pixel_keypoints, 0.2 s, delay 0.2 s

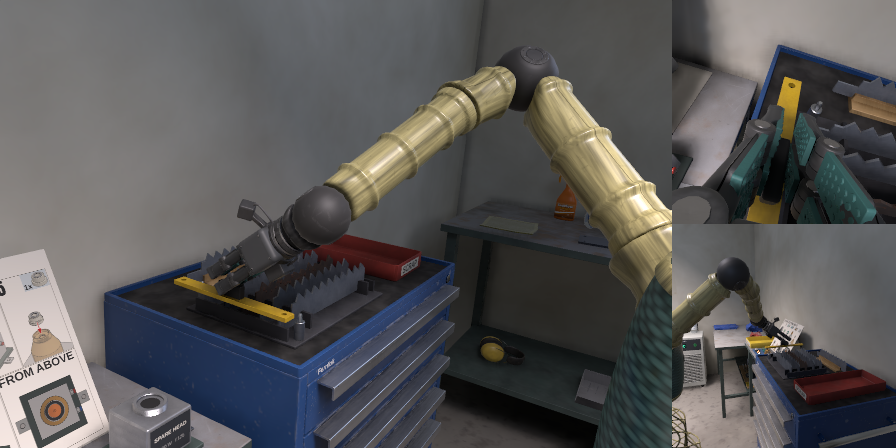R -187 88 957, -72 44 54, 52 -18 83, 13. Base. Camera 1398, 7 -97 -25

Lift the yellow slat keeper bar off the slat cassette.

R432584509382627514390621502 B500500500
